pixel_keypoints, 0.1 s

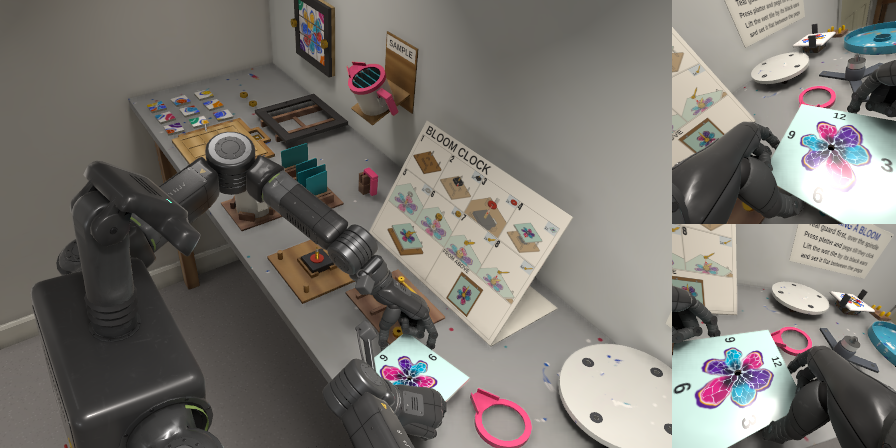R 133 326 1085, 1 50 86, 100 0 -1, 49, tips 13 1 125, 14 87 126, 6 44 64, -10 41 57, -21 41 52. L 134 237 1197, 0 95 31, -100 -1 1, 42, tips 13 -7 124, 15 -84 122, 6 -43 64, -10 -41 57, -21 -41 52. Base. Camera 979, 0 -78 -63

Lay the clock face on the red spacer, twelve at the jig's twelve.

R583751500560779500592780501t505509501i502491501m500501498r499501499l500501499 L572599498557685498581686498t504492500i502507499m500498498r499497499l500500500 B500500500
